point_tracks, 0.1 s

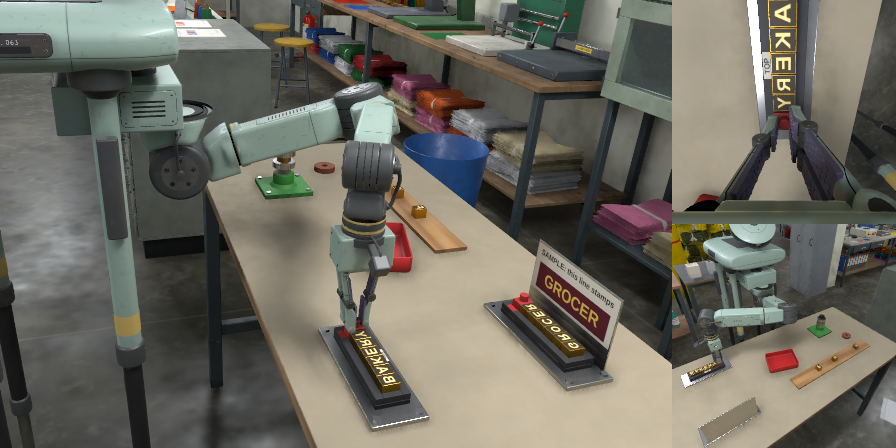R 31 142 1005, -6 90 42, -95 8 -30, 13. Base. Camera 612, 5 -90 -42
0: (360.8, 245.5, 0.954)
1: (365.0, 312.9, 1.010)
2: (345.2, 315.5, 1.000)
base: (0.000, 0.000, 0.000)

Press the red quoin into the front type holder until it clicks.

0: (360.3, 252.1, 0.958)
1: (362.7, 319.1, 1.013)
2: (346.6, 321.2, 1.005)
